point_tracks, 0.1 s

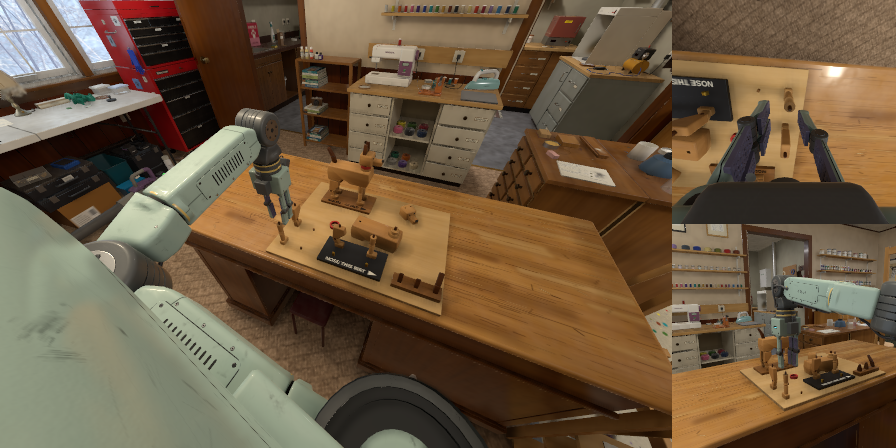R -163 -30 648, 0 71 71, -94 -23 24, 36. Base. Head 34 45. Camera 580, 0 -71 -71
0: (269.9, 177.2, 0.563)
1: (287.2, 214.7, 0.641)
2: (270.0, 210.4, 0.655)
base: (0.000, 0.000, 0.000)
head: (0.589, 0.783)

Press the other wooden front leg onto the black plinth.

0: (266.9, 178.9, 0.568)
1: (284.2, 216.2, 0.645)
2: (267.9, 211.2, 0.661)
